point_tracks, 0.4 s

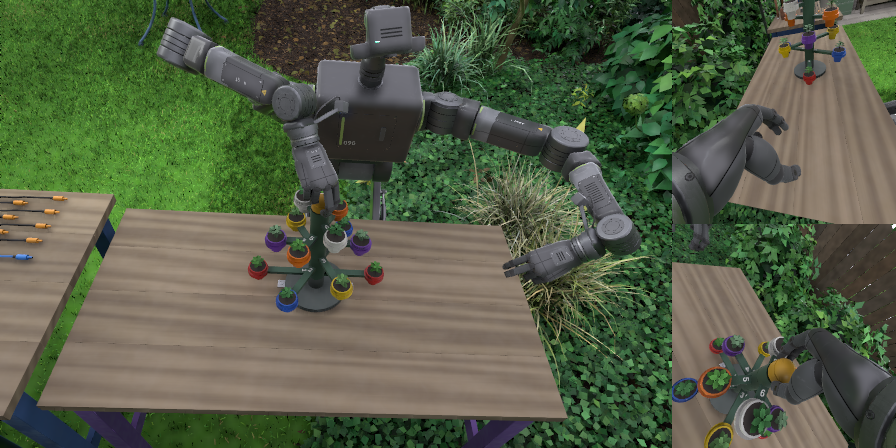R -32 -49 939, -7 66 75, 50 67 -54, 33, tips 14 23 124, 24 70 126, 6 72 125, -10 41 58, -21 40 52. L 457 102 1051, -24 32 92, 90 -28 33, 60, tips 15 -9 124, 24 -84 125, 6 -84 125, -10 -40 66, -21 -39 59. Base. Camera 998, 7 -67 -74
0: (323.6, 159.0, 0.850)
1: (315.0, 193.1, 0.954)
2: (326.5, 208.7, 0.925)
3: (0.014, 0.023, 0.124)
4: (0.024, 0.070, 0.126)
5: (0.006, 0.072, 0.125)
6: (-0.010, 0.041, 0.058)
7: (-0.021, 0.040, 0.052)
10: (553.5, 251.3, 0.942)
11: (531.1, 259.1, 1.065)
12: (506.9, 269.1, 1.038)
13: (0.015, -0.009, 0.124)
14: (0.024, -0.084, 0.125)
15: (0.006, -0.084, 0.125)
16: (-0.010, -0.040, 0.066)
17: (-0.021, -0.039, 0.059)
base: (0.000, 0.000, 0.000)

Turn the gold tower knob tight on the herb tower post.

0: (323.0, 159.0, 0.849)
1: (323.1, 195.4, 0.951)
2: (316.5, 206.7, 0.926)
3: (0.017, 0.048, 0.117)
4: (0.022, 0.056, 0.122)
5: (0.005, 0.057, 0.120)
6: (-0.010, 0.042, 0.056)
7: (-0.021, 0.041, 0.051)
10: (553.5, 251.3, 0.942)
11: (531.0, 259.1, 1.065)
12: (506.8, 269.1, 1.039)
